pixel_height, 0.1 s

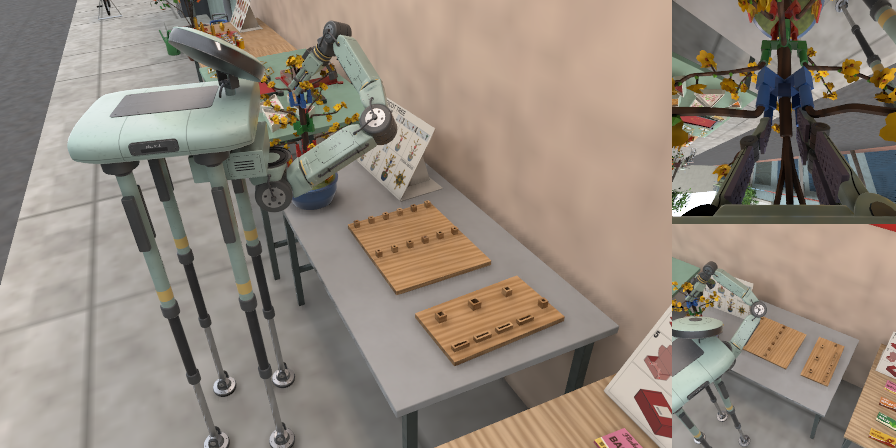R -180 606 1783, -60 74 29, -43 0 -90, 32. Base. Camera 1070, -5 56 83, 100 8 0

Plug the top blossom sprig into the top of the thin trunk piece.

R299084467
